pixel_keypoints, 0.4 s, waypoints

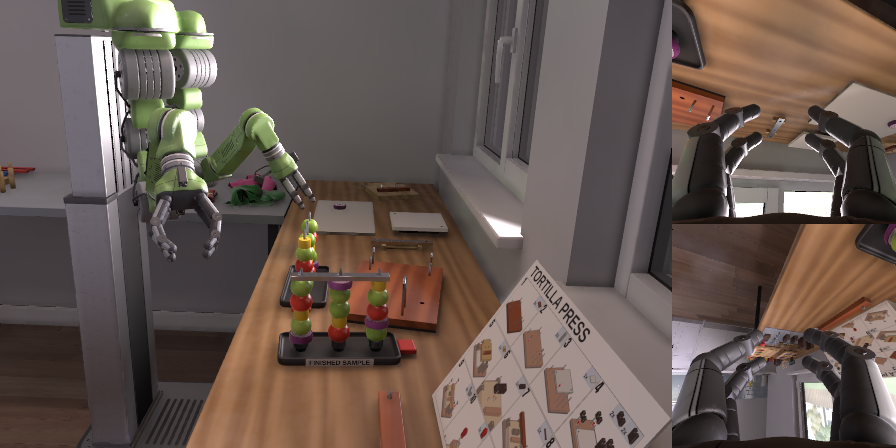R -254 42 1000, 23 88 -41, 93 -8 35, 44, tips 18 -30 147, 18 30 147, -18 30 146, -18 -30 147. L -95 -74 1675, 49 78 39, -28 -28 92, 52, tips 19 34 146, 18 -34 146, -18 -34 146, -18 34 146. Base. Camera 585, 2 -96 -29

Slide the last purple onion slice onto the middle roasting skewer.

R345446500333538499374532501t500500500i500500500m500500500r500500500 L458399572471440577482448580t500501500i500500500m500500500r500499499
